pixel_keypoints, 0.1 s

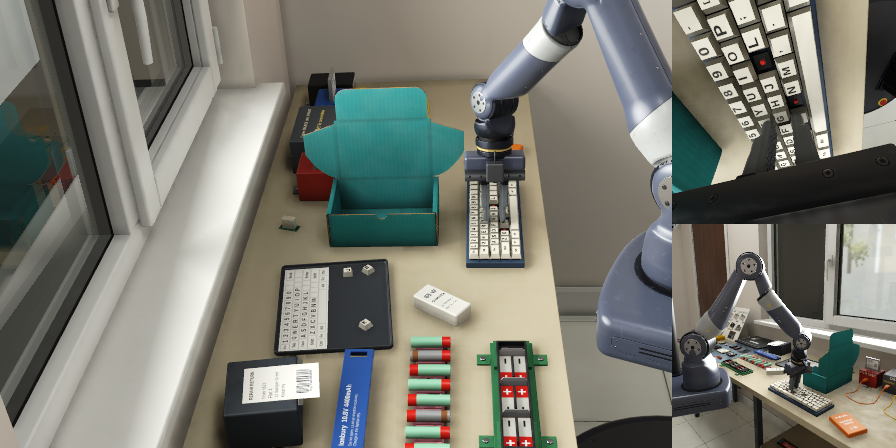R 302 -19 1846, 6 94 35, 99 -1 -13, 19. Base. Camera 1057, -9 -83 -54

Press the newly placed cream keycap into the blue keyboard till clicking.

R656393499646483499666482499 B500500500
